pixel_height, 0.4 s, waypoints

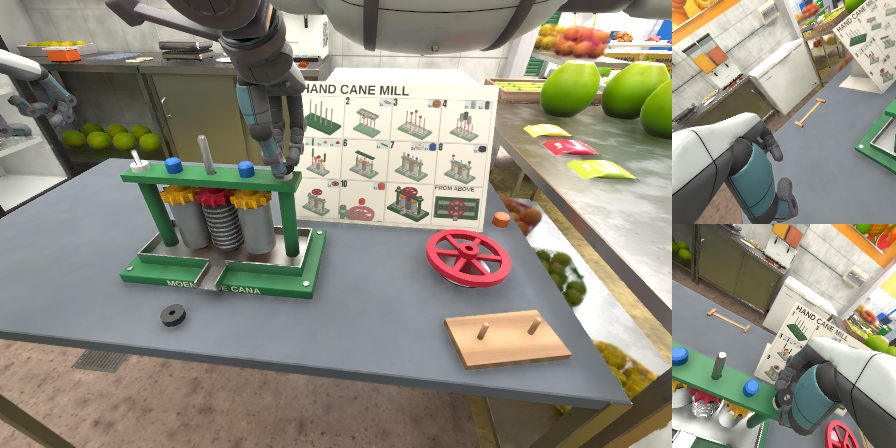R -85 182 418, 0 100 0, 24 0 97, 23, tips 13 35 152, 35 75 154, 9 83 155. L -539 182 539, 0 100 0, -38 0 -92, 17, tips 25 -32 134, 25 -84 136, 9 -54 93. Base. Head 8 36. Camera 397, 0 59 81, 100 0 0

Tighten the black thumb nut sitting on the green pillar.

R279157215500501500511t503493500i500509500m500507499 L042131215500500500501t500500500i500499500m500500499 B500500500 E501500
